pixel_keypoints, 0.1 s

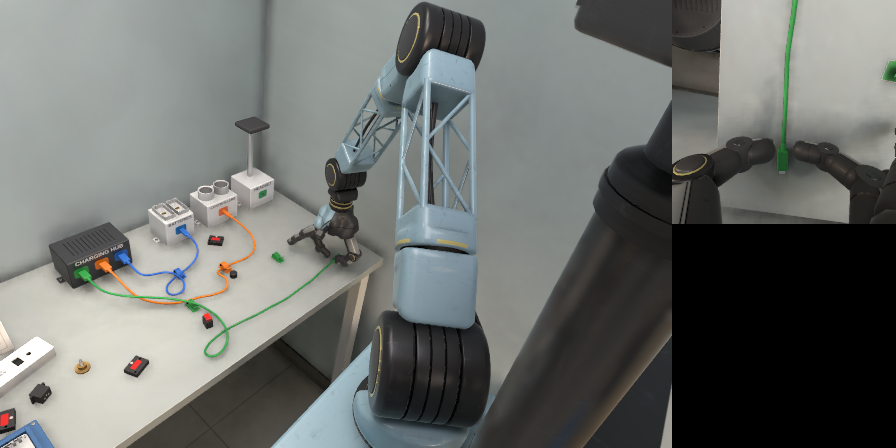R -11 97 1344, -12 81 57, -82 -41 40, 18, tips 0 -21 157, 30 124 157, 0 19 160, -30 125 157. Base. Camera 879, 12 -81 -58

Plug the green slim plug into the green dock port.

R501502505499557506491550504t500500500i500500501m500500500r500500500
